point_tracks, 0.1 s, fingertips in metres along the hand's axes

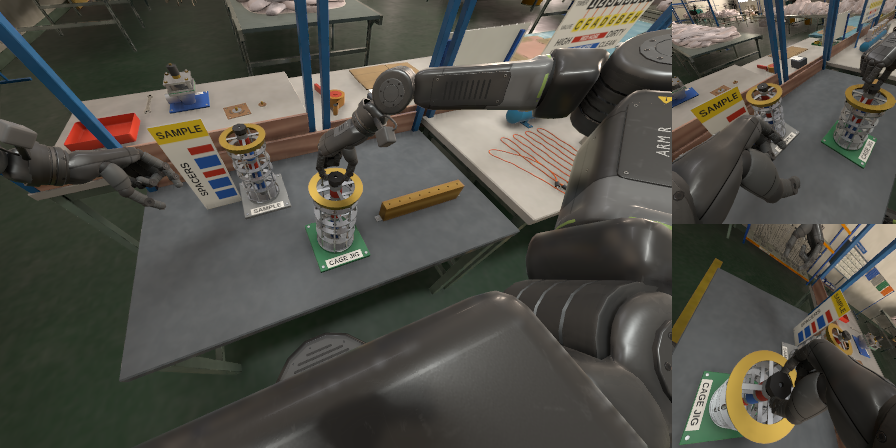R 0 -117 549, 0 57 82, -100 -5 3, 20, tips 15 22 124, 16 71 125, 6 44 66, -10 40 58, -21 40 53. L -346 -64 459, 49 56 67, -16 81 -56, 28, tips 15 -17 124, 15 -77 125, 6 -44 74, -10 -40 66, -22 -39 60. Base. Head -21 54. Camera 682, 0 -57 -82
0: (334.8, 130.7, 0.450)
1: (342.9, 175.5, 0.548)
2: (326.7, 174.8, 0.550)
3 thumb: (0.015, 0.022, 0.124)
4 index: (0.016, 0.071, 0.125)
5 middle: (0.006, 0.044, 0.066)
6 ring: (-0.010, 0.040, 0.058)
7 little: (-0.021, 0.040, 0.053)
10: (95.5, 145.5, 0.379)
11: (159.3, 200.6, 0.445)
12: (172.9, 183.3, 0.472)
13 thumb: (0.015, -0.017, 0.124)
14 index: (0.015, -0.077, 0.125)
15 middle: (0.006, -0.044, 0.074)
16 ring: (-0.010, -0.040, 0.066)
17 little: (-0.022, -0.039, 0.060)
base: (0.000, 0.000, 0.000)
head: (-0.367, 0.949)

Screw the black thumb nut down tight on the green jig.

0: (335.0, 130.7, 0.450)
1: (339.7, 176.5, 0.546)
2: (330.0, 173.9, 0.551)
3 thumb: (0.017, 0.037, 0.121)
4 index: (0.017, 0.055, 0.122)
5 middle: (0.006, 0.044, 0.064)
6 ring: (-0.010, 0.041, 0.057)
7 little: (-0.021, 0.041, 0.051)
10: (95.4, 145.5, 0.378)
11: (159.1, 200.6, 0.445)
12: (172.8, 183.3, 0.472)
14 index: (0.015, -0.076, 0.125)
17 little: (-0.021, -0.039, 0.060)
